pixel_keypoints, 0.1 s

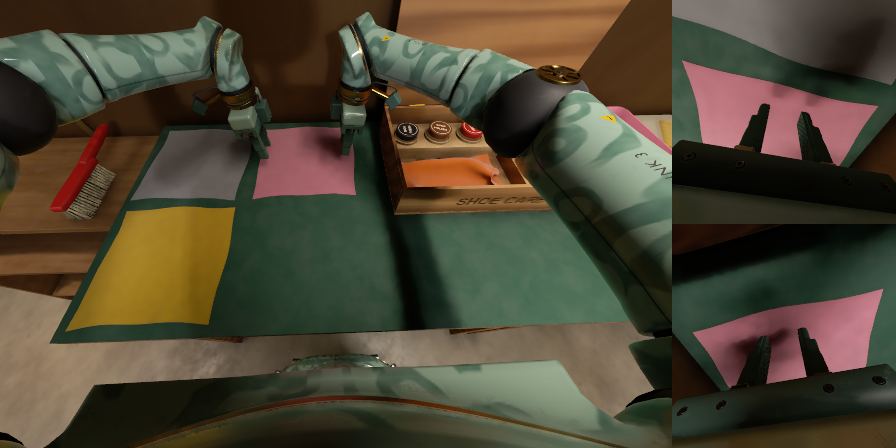R 23 -202 571, -10 51 85, 4 86 -51, 34. L -181 -193 567, 10 50 86, -4 -86 51, 35. Base. Head -3 60. Camera 1198, 0 -50 -87

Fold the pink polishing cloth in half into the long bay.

R516311500507370500509391500 L407317500 B500500500 E500500
